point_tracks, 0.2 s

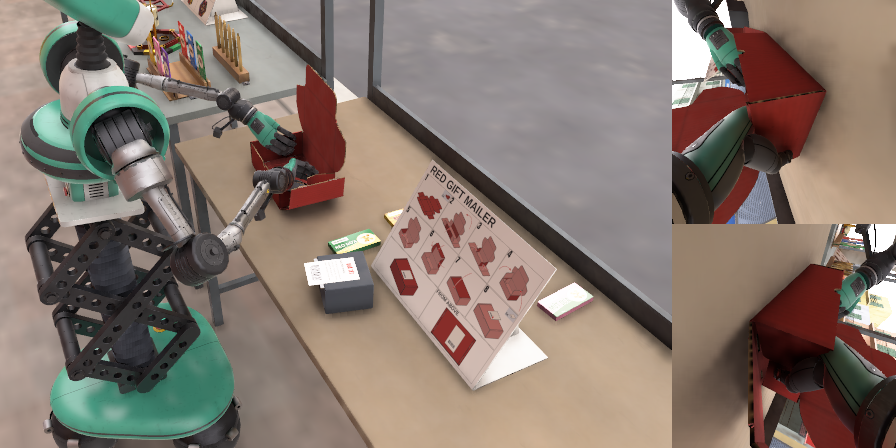R -63 -101 1901, 79 21 58, -44 -46 77, 0, tips 18 40 124, 22 54 126, 3 49 125, -12 47 121, -27 47 108. L -146 -224 2062, 69 32 65, -37 -61 70, 8, tips 12 -34 124, 21 -56 124, 4 -59 124, -13 -57 121, -28 -59 109. Base. Camera 1111, 0 -79 -61
0: (275.1, 175.2, 1.832)
1: (313.5, 187.6, 1.893)
2: (310.4, 184.5, 1.909)
3: (0.018, 0.040, 0.124)
4: (0.022, 0.054, 0.126)
5: (0.003, 0.049, 0.125)
6: (-0.012, 0.047, 0.121)
7: (-0.027, 0.047, 0.108)
10: (254.8, 131.0, 1.985)
11: (284.3, 145.0, 2.072)
12: (287.4, 150.1, 2.052)
13: (0.012, -0.034, 0.124)
14: (0.021, -0.056, 0.124)
15: (0.004, -0.059, 0.124)
16: (-0.013, -0.057, 0.121)
17: (-0.028, -0.059, 0.109)
base: (0.000, 0.000, 0.000)

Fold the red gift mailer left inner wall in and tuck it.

0: (276.0, 178.2, 1.836)
1: (314.4, 189.4, 1.899)
2: (311.3, 186.4, 1.914)
3: (0.020, 0.074, 0.106)
4: (0.019, 0.033, 0.116)
5: (0.005, 0.041, 0.120)
6: (-0.012, 0.043, 0.119)
10: (254.4, 137.7, 2.001)
11: (285.3, 151.1, 2.083)
12: (287.3, 154.7, 2.068)
13: (0.016, -0.047, 0.120)
14: (0.021, -0.054, 0.123)
